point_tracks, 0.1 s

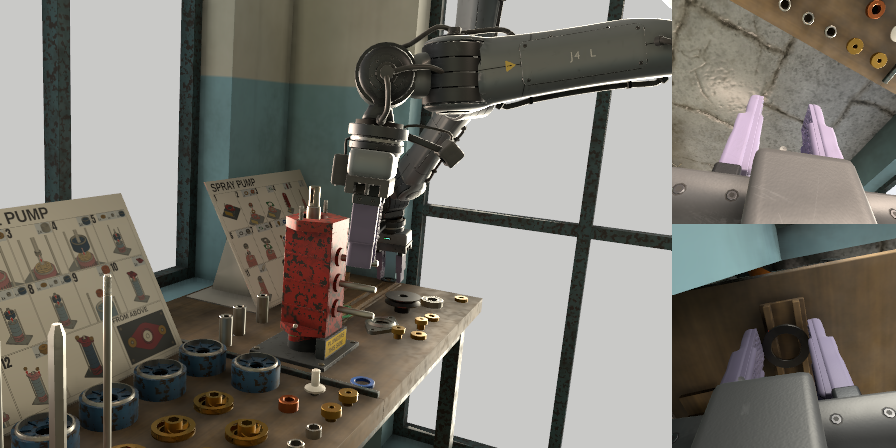R 138 129 1648, 1 94 33, 90 14 -41, 41. L 31 36 773, -13 98 12, 15 -10 98, 36. Base. Camera 452, 7 -98 -18
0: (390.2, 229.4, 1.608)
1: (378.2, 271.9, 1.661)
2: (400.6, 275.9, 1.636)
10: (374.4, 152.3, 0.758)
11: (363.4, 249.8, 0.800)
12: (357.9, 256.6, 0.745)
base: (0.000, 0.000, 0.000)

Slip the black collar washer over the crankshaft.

0: (389.0, 212.8, 1.587)
1: (378.0, 256.8, 1.637)
2: (398.9, 259.7, 1.617)
10: (374.6, 152.4, 0.758)
11: (363.5, 249.9, 0.800)
12: (358.1, 256.7, 0.745)
